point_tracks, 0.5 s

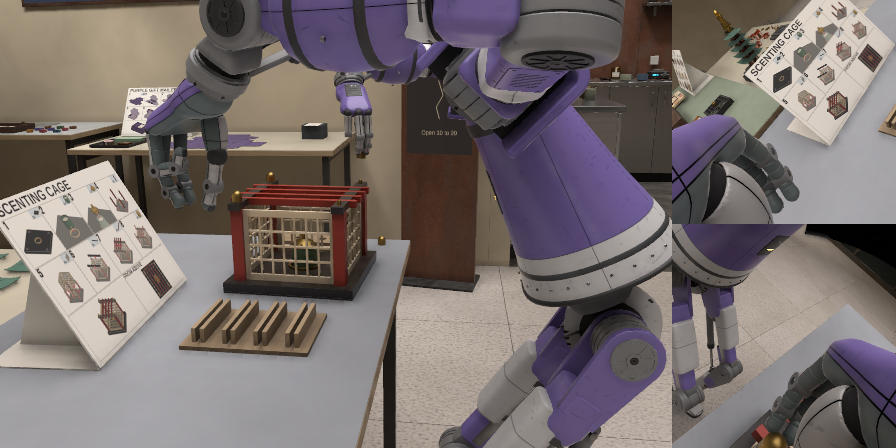R 54 -164 1450, 2 96 26, 12 26 -96, 12, tips 16 32 124, 24 59 125, 7 58 125, -10 42 56. L -159 -31 767, 2 97 25, 82 12 -55, 24, tips 15 -27 125, 24 -66 125, 6 -66 125, -10 -40 66. Base. Camera 481, -2 -97 -25
0: (359.3, 89.8, 1.419)
1: (359.0, 145.5, 1.466)
2: (361.3, 147.7, 1.435)
3: (0.016, 0.032, 0.124)
4: (0.024, 0.059, 0.125)
5: (0.007, 0.058, 0.125)
6: (-0.010, 0.042, 0.056)
10: (186.7, 87.6, 0.738)
11: (208.7, 197.3, 0.755)
12: (181.1, 193.3, 0.780)
13: (0.015, -0.027, 0.125)
14: (0.024, -0.066, 0.125)
15: (0.006, -0.066, 0.125)
16: (-0.010, -0.040, 0.066)
base: (0.000, 0.000, 0.000)

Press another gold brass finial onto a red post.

0: (343.0, 95.2, 1.302)
1: (344.5, 156.2, 1.342)
2: (343.8, 157.8, 1.323)
3: (0.016, 0.043, 0.121)
4: (0.023, 0.054, 0.123)
5: (0.006, 0.052, 0.123)
